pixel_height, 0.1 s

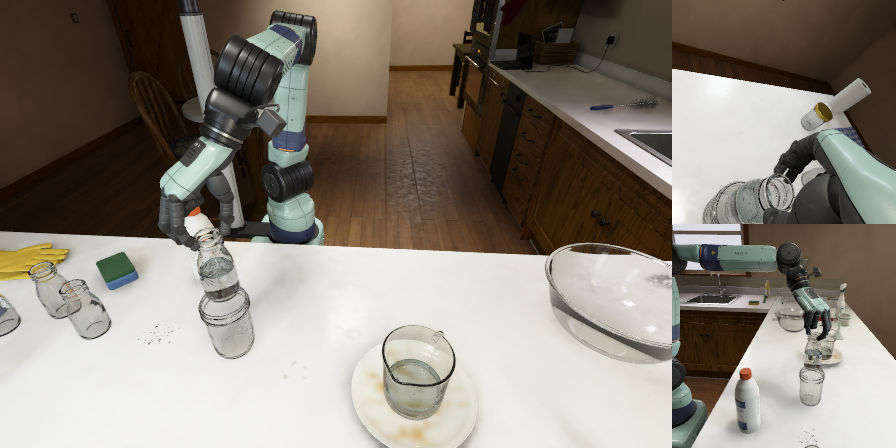R -200 300 438, 0 100 0, -79 0 -62, 34, tips 16 21 124, 24 70 125, 6 71 125, -10 43 56, -22 42 51. Camera 554, -1 55 84, 100 3 0

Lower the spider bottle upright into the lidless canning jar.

R205235249501500500485t502523494i499488497m500489497r500500500l500500500
